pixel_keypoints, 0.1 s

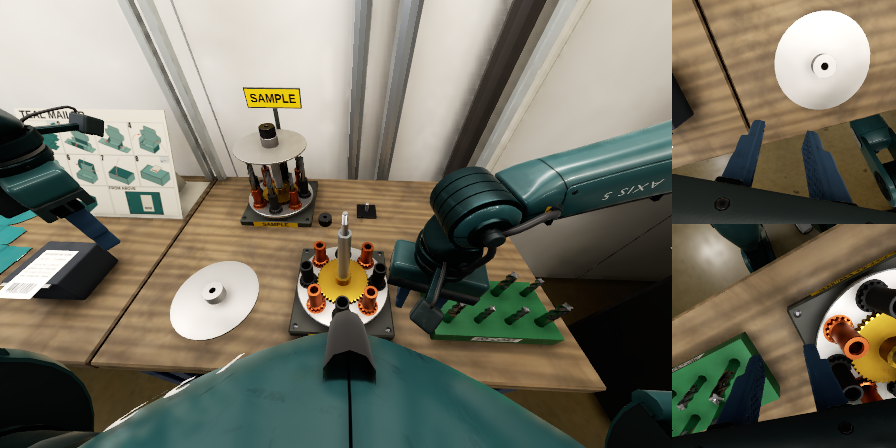R 129 129 365, 0 69 72, -96 -21 19, 36. L -359 15 341, 1 69 72, 85 38 -37, 36. Base. Camera 486, 0 -69 -72

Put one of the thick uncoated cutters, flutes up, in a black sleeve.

R628550507615628490581600521 L184409499
